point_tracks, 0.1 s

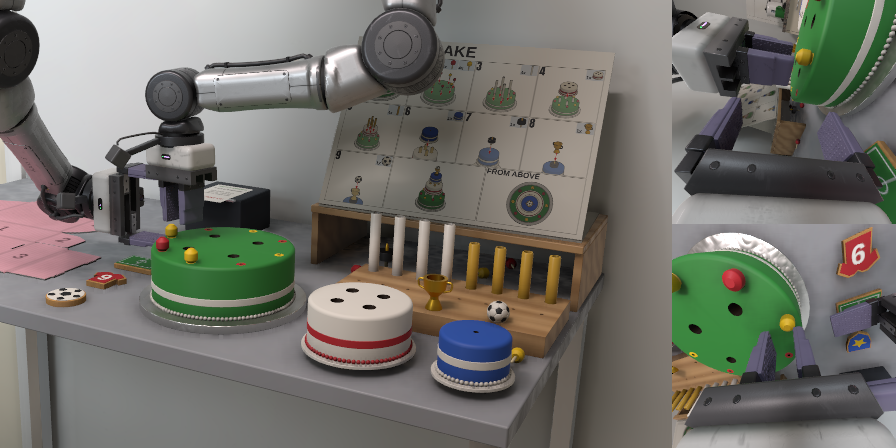R -224 -16 1325, 0 97 23, -79 -14 59, 25. L -275 -25 1393, 92 14 -37, -4 96 26, 94. Base. Camera 465, 4 -96 -26
0: (178.4, 130.3, 1.297)
1: (192.3, 214.1, 1.312)
2: (171.2, 210.0, 1.339)
10: (92.6, 196.7, 1.437)
11: (157.1, 242.1, 1.408)
12: (156.0, 170.3, 1.378)
base: (0.000, 0.000, 0.000)

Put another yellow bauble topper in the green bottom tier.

0: (201.3, 123.8, 1.277)
1: (215.2, 208.9, 1.292)
2: (192.6, 204.9, 1.318)
10: (92.9, 196.8, 1.437)
11: (157.4, 242.2, 1.408)
12: (156.3, 170.4, 1.378)
